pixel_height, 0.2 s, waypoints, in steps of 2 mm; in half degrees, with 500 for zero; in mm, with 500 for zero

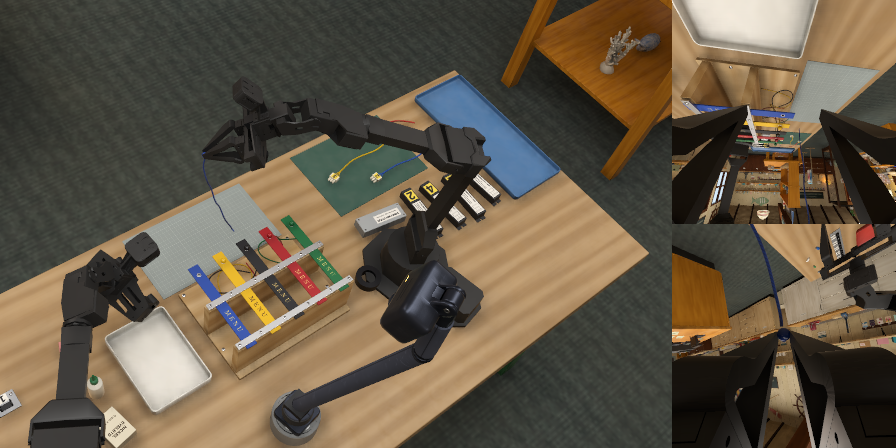R -61 1115 922, -87 47 -14, 8 -14 -99, 11. L -161 1353 756, 42 82 40, -68 0 73, 66. Camera 2343, 13 81 57, 99 -15 0

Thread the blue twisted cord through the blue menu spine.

R204148632511492507498 L144290495
